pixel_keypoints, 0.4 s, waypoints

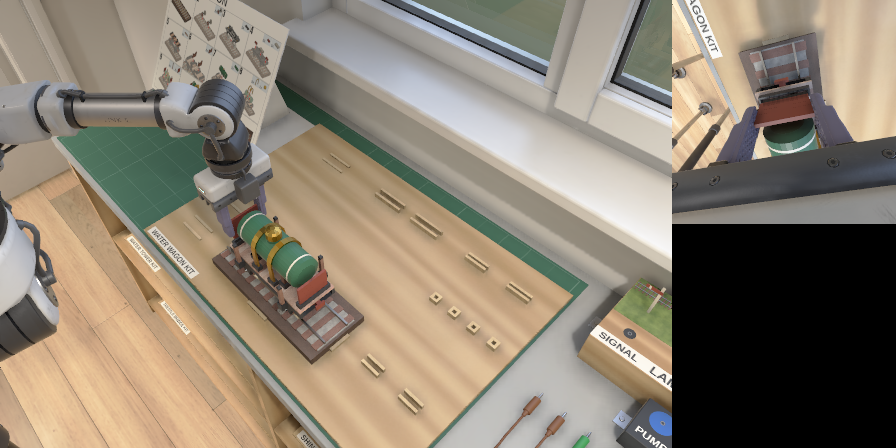R -153 -9 925, 4 66 75, 74 -52 42, 55. Base. Camera 817, -5 -66 -75

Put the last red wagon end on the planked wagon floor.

R397416506393510507426477505
